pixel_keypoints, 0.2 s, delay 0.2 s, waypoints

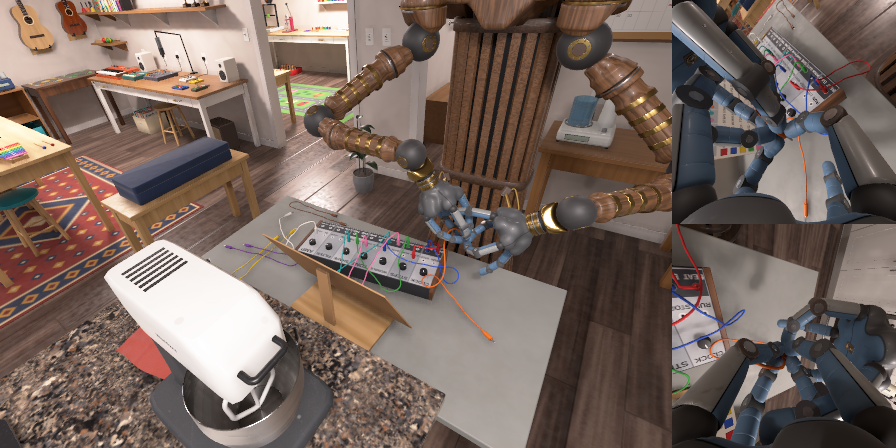R 364 33 1006, 58 78 25, 15 20 -97, 4, tips 0 -11 178, 12 0 178, 0 13 178, -12 0 178. L 378 54 1014, -68 29 68, 46 -56 69, 7, tips 0 14 163, 112 0 178, 0 -13 162, -112 0 178. Base. Camera 879, -9 -80 -59

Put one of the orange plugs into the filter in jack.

R603466500623514495625516504t500530478i460500466m500458465r540500466 L669509500629517511626535489t500514507i498500501m500481511r502500501 B500500500
